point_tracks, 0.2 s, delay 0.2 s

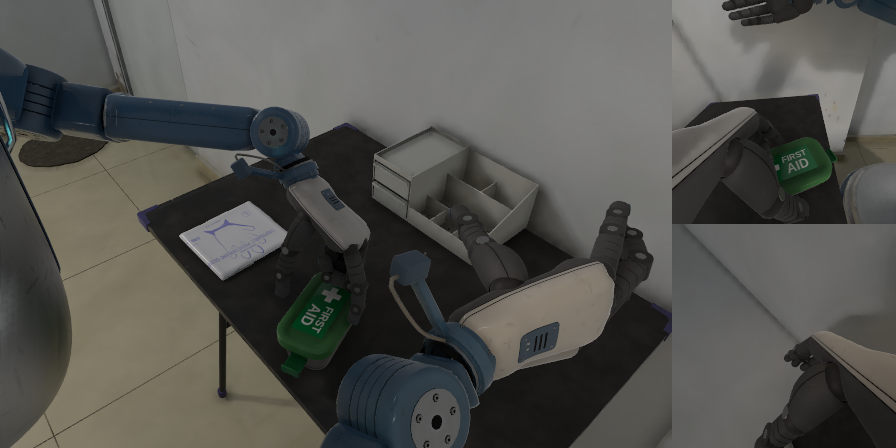R 220 -5 574, 20 -57 80, 97 3 -22, 136, tips 21 -15 175, 30 148 177, 6 149 178, -18 150 173, -40 147 146. L -28 123 856, -18 93 31, -90 -28 34, 74, tips 22 -1 177, 21 -132 178, 9 -62 105, -14 -57 94, -31 -55 85. Camera 1454, 0 -76 -65
0: (550.5, 292.3, 0.479)
1: (462.9, 216.3, 0.592)
2: (614.9, 220.0, 0.557)
3: (0.021, -0.015, 0.175)
4: (0.030, 0.148, 0.177)
5: (0.006, 0.149, 0.178)
6: (-0.018, 0.150, 0.173)
7: (-0.040, 0.147, 0.146)
10: (330.4, 230.2, 0.819)
11: (292.5, 289.3, 0.873)
12: (343.7, 308.6, 0.840)
13: (0.022, -0.001, 0.177)
14: (0.021, -0.132, 0.178)
15: (0.009, -0.062, 0.105)
16: (-0.014, -0.057, 0.094)
17: (-0.031, -0.055, 0.085)

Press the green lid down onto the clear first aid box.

0: (549.4, 291.9, 0.479)
1: (462.0, 215.9, 0.592)
2: (614.0, 219.5, 0.557)
10: (330.0, 235.4, 0.830)
11: (294.3, 295.0, 0.880)
12: (340.1, 312.2, 0.851)
13: (0.021, -0.006, 0.177)
14: (0.021, -0.124, 0.179)
16: (-0.014, -0.057, 0.093)
17: (-0.030, -0.055, 0.085)
